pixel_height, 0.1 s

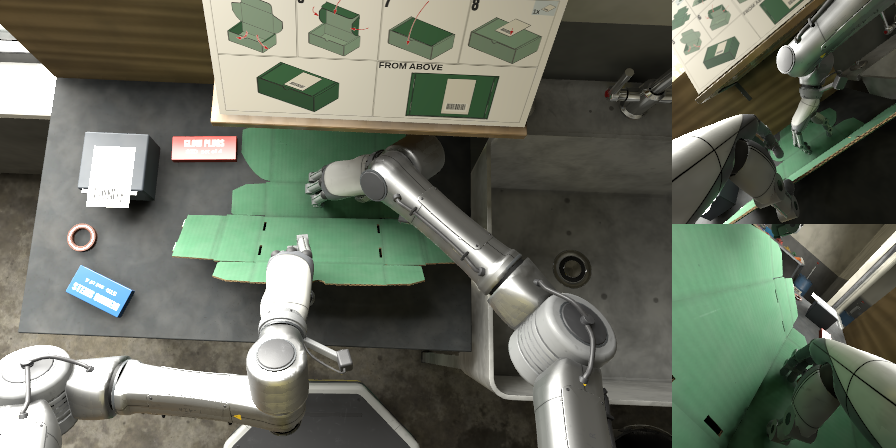R 19 1061 267, 0 100 1, -100 0 1, 65, tips 12 11 134, 25 93 135, 6 90 135, -11 92 131. L -50 922 112, 1 98 22, -1 22 -98, 20, tips 16 -26 121, 17 -77 123, 6 -47 80, -11 -43 72. Base. Camera 1079, 1 98 20, 100 -1 0

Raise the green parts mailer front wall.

R342200011499500498501t500500500i501498500m501504502r500500500 L302286120501499500488t501493501i500499500m500500500r500500500 B500500500
